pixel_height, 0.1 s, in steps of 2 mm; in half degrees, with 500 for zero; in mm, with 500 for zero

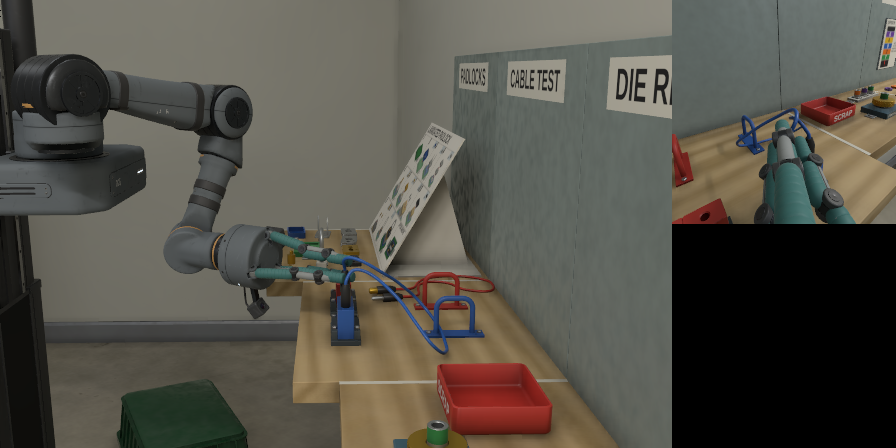R 8 297 1047, 87 1 -49, -37 -65 -67, 18. Camera 1252, 0 21 98, 100 0 0

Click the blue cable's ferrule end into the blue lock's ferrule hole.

R341274475500500500482
